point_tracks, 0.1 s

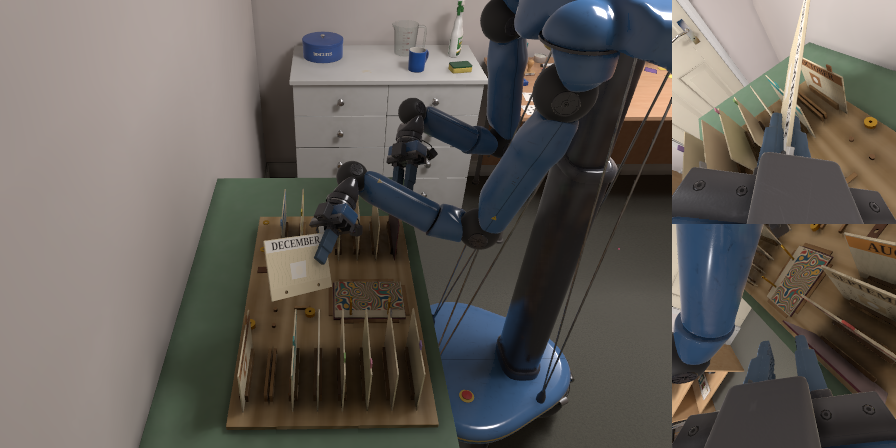R 173 -89 1376, -15 96 -26, -72 8 69, 26. L -38 71 1142, -34 81 -47, -71 11 70, 7. Base. Camera 973, 0 -79 -62
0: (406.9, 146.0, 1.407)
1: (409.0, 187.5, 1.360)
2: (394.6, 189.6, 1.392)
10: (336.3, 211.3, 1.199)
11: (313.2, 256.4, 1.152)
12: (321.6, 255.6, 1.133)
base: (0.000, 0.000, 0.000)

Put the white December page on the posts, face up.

0: (393.6, 133.9, 1.443)
1: (395.3, 176.3, 1.410)
2: (379.7, 176.3, 1.435)
10: (365.1, 218.3, 1.229)
11: (341.0, 259.6, 1.175)
12: (345.9, 257.8, 1.159)
